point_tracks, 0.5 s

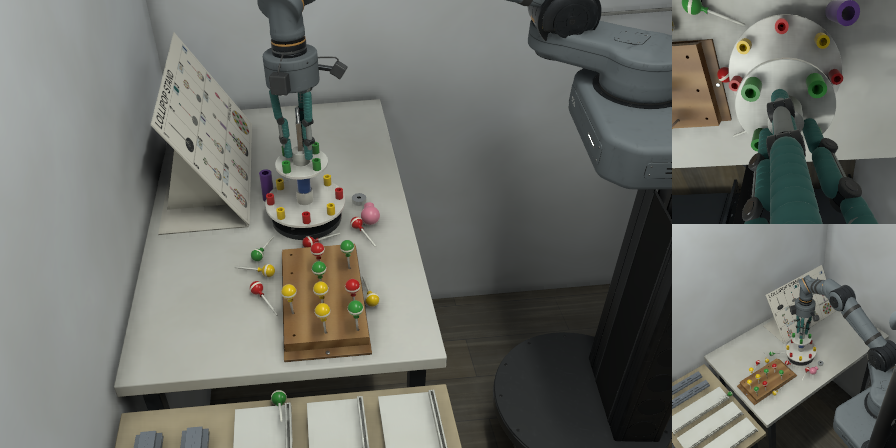R -71 -149 1348, 7 82 56, -68 -38 63, 33. Base. Camera 906, -4 -77 -63
0: (293.1, 91.0, 1.280)
1: (308.0, 151.7, 1.331)
2: (290.8, 143.5, 1.365)
base: (0.000, 0.000, 0.000)

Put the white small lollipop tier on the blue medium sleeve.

0: (293.4, 93.8, 1.284)
1: (306.8, 153.5, 1.338)
2: (292.4, 146.8, 1.365)
